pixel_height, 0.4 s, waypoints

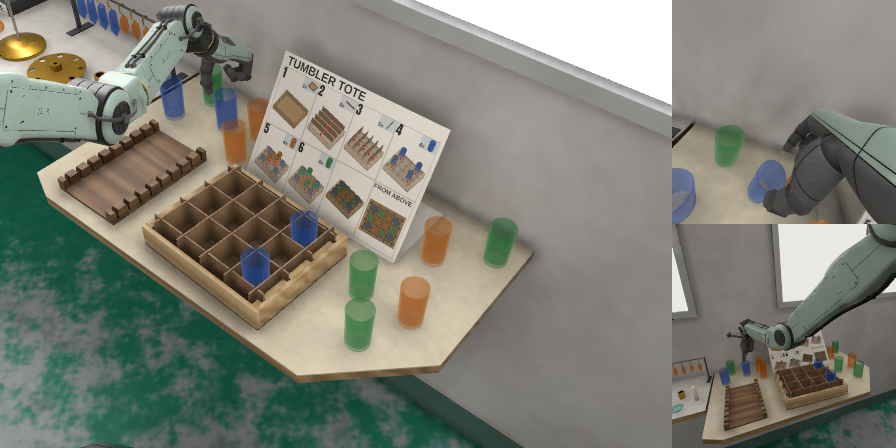R -223 1023 1455, -11 99 13, 78 0 62, 47, tips 19 11 149, 20 101 150, 8 53 90, -13 48 80. Base. Camera 1160, 3 72 70, 100 -3 0

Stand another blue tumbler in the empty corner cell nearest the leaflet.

R226083127501500500501t500500500m500500500r500500500 B500500500
